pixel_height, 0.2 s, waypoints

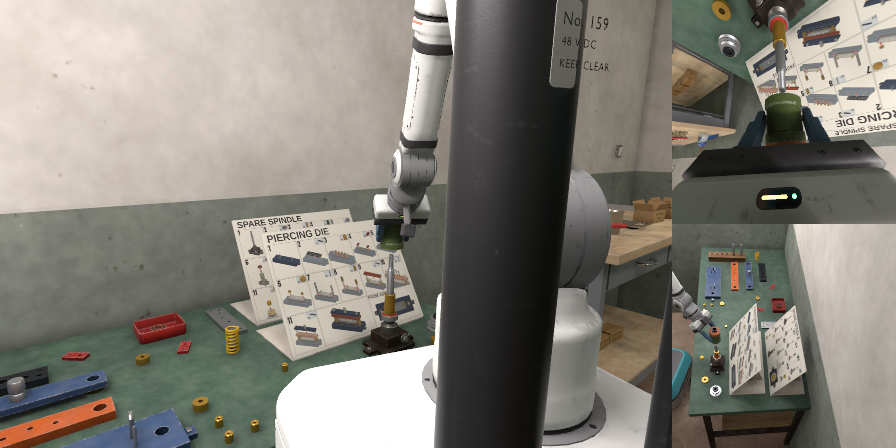R 129 189 907, -6 72 70, -100 0 -8, 52. Base. Camera 462, 0 18 98, 100 0 0

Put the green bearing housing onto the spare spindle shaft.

R392238264501500501490 B500500500
